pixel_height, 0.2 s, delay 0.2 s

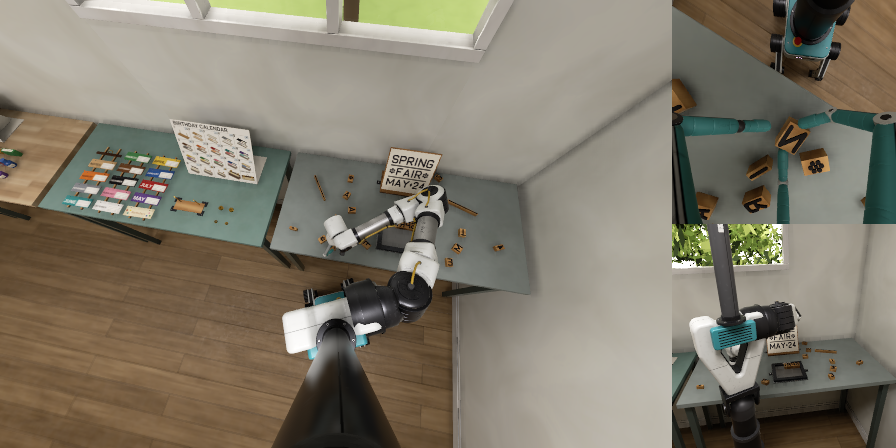R -5 1117 309, 0 100 0, -99 0 17, 43, tips 0 -26 171, 25 13 173, -25 13 173. Base. Camera 1124, 0 93 36, 100 0 0

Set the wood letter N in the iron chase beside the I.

R339242047500524500485t500500500i495499499m505499499
